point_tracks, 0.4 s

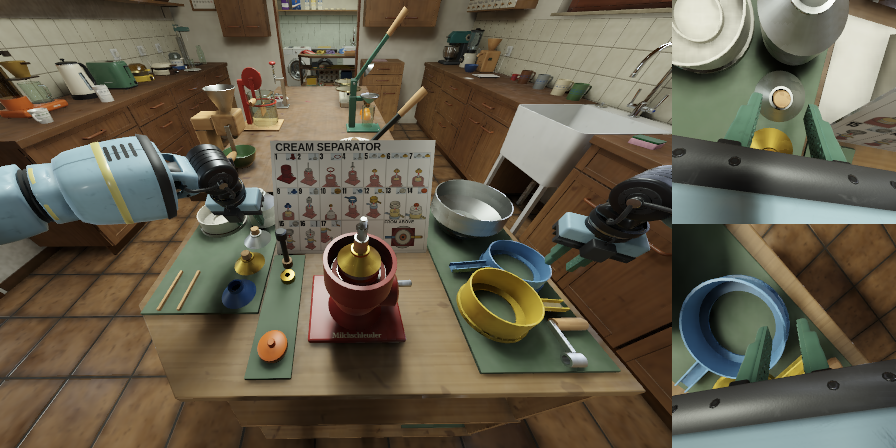R 502 85 499, 10 63 77, 86 33 -38, 28. L -230 -9 601, -1 44 90, 100 -1 1, 46. Base. Head 0 42. Camera 1287, 0 -74 -67
0: (605.2, 228.0, 0.407)
1: (547.1, 256.8, 0.508)
2: (574.0, 265.4, 0.490)
10: (231.1, 195.1, 0.493)
11: (261.8, 219.5, 0.601)
12: (237.0, 219.7, 0.600)
base: (0.000, 0.000, 0.000)
head: (-0.001, 0.732)

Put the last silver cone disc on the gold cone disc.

0: (605.6, 228.1, 0.406)
1: (547.3, 256.8, 0.508)
2: (574.3, 265.4, 0.490)
10: (233.0, 201.8, 0.505)
11: (262.8, 224.3, 0.614)
12: (238.5, 224.6, 0.613)
